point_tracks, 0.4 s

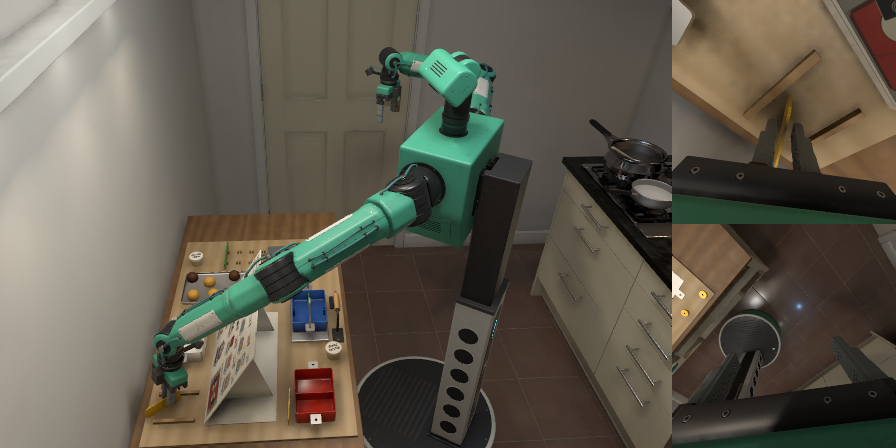R 192 -418 2092, -2 82 57, 49 -49 72, 110. L -458 475 1510, -18 88 45, 66 45 -61, 18. Base. Camera 1308, 2 -82 -57
0: (387.9, 82.1, 2.023)
1: (378.2, 118.8, 2.045)
2: (392.7, 106.8, 2.138)
10: (169.3, 363.2, 1.456)
11: (170.7, 401.2, 1.498)
12: (164.1, 392.2, 1.521)
base: (0.000, 0.000, 0.000)

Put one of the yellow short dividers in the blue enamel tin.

0: (388.2, 82.1, 2.023)
1: (378.4, 118.8, 2.045)
2: (392.9, 106.8, 2.138)
10: (170.0, 364.0, 1.459)
11: (169.6, 399.7, 1.507)
12: (166.2, 395.0, 1.519)
